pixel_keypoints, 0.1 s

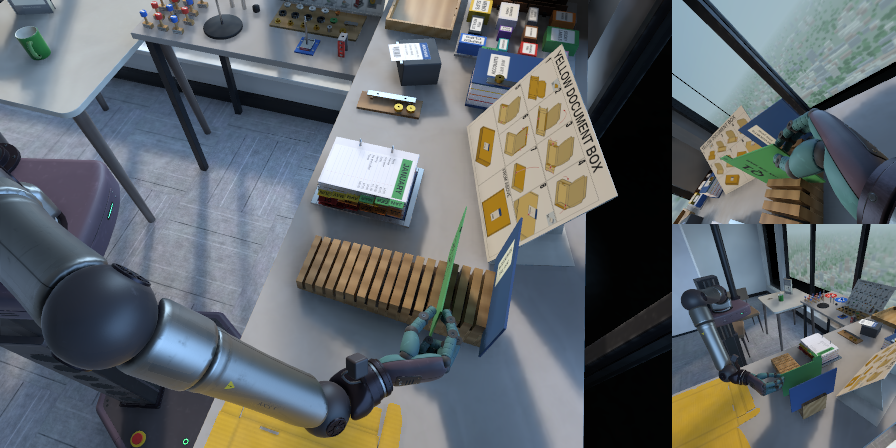R 170 153 728, 39 -69 60, 92 32 -23, 8, tips 15 35 124, 23 58 125, 6 58 125, -10 40 66, -22 39 60. Base. Camera 882, -2 -54 -84

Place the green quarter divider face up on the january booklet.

R581729503591626504611638502t500500500i501501501m500500500r500500500l500500500 B500500500
